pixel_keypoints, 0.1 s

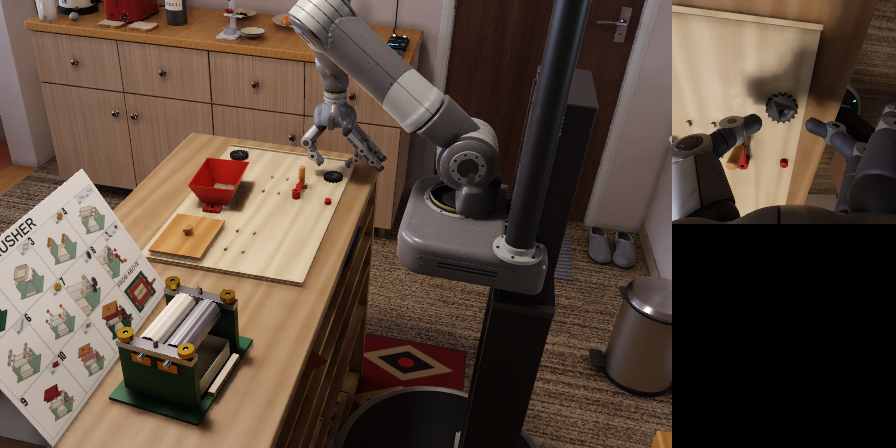R -4 -167 1801, -1 86 52, 98 10 -14, 56, tips 0 -41 165, 30 125 157, 0 39 167, -30 125 157. Base. Camera 877, 4 -85 -53

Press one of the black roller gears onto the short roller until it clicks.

R497354505482413506512418505t500499500i500500500m500500500r500499500 B500500500
